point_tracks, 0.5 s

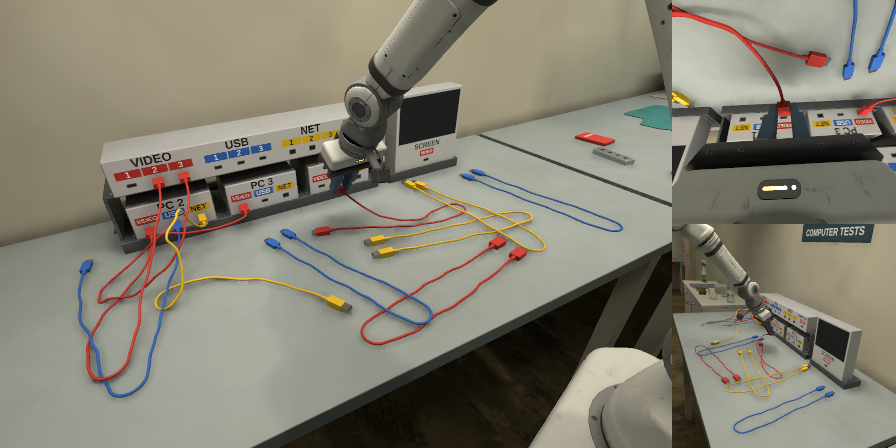R 9 -78 739, -21 49 84, -87 29 -39, 18. Camera 412, -5 -85 -53
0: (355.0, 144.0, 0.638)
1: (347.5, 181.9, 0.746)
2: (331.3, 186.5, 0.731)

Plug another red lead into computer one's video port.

0: (342.0, 153.6, 0.691)
1: (334.2, 187.5, 0.798)
2: (325.9, 189.7, 0.791)
